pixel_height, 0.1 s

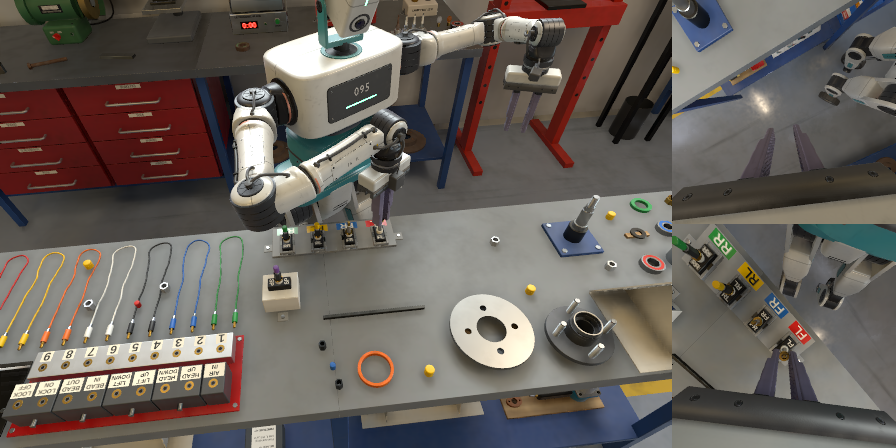R 91 716 693, 0 100 0, 70 0 72, 18. L 495 655 986, 0 100 0, -97 0 25, 34. Base. Camera 797, -2 73 68, 100 3 0

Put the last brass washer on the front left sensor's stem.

R380219070500500500482 B500500500
